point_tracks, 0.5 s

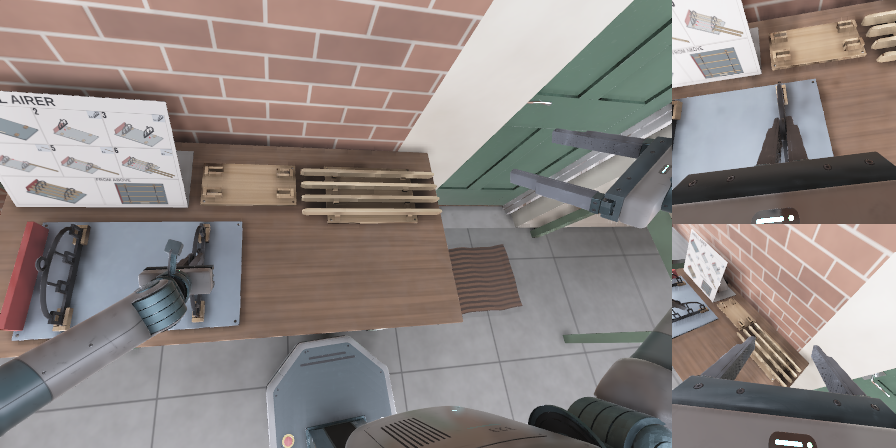R 341 -112 520, -55 -39 74, 74 -63 21, 105. L -346 86 766, -19 -19 96, 98 -1 20, 10. Base. Camera 1755, 18 -36 -92
0: (629.1, 175.9, 0.432)
1: (516.4, 178.3, 0.507)
2: (561.7, 134.3, 0.534)
10: (180.5, 275.5, 0.650)
11: (200.7, 258.0, 0.769)
12: (187.8, 258.4, 0.763)
base: (0.000, 0.000, 0.000)

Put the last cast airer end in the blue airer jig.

0: (566.0, 173.3, 0.560)
1: (489.0, 189.8, 0.640)
2: (505.9, 155.3, 0.665)
10: (163.0, 279.7, 0.579)
11: (201.2, 261.1, 0.703)
12: (160.4, 262.4, 0.687)
